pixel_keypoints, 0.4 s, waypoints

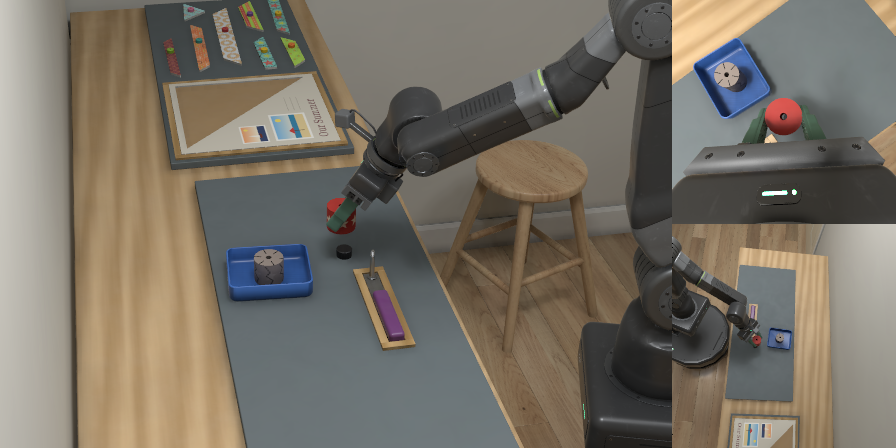R 8 -16 1781, -49 62 61, 34 -51 79, 44. Camera 1047, 1 -84 -54

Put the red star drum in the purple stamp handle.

R576429472529519472538492469
